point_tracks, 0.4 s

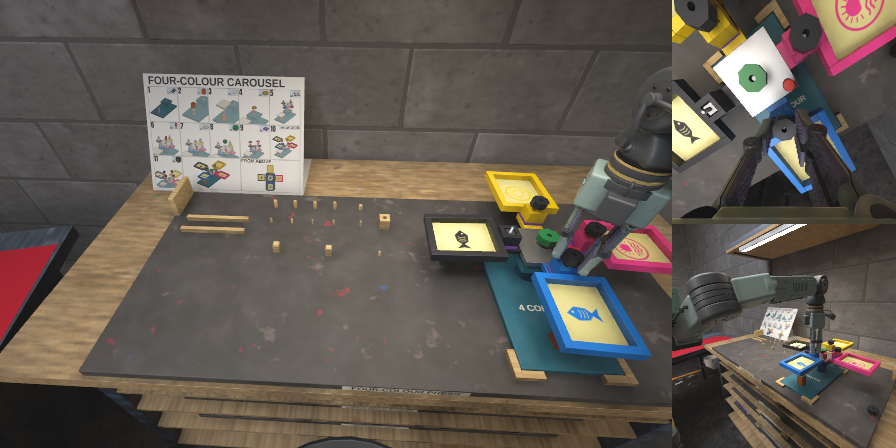R 382 46 521, 0 73 68, 78 43 -46, 27. Base. Camera 553, 0 -73 -68
0: (619.0, 192.1, 0.439)
1: (558.0, 245.3, 0.531)
2: (591.0, 259.1, 0.510)
base: (0.000, 0.000, 0.000)

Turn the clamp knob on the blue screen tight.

0: (619.2, 192.1, 0.439)
1: (553.4, 244.2, 0.533)
2: (597.6, 260.4, 0.508)
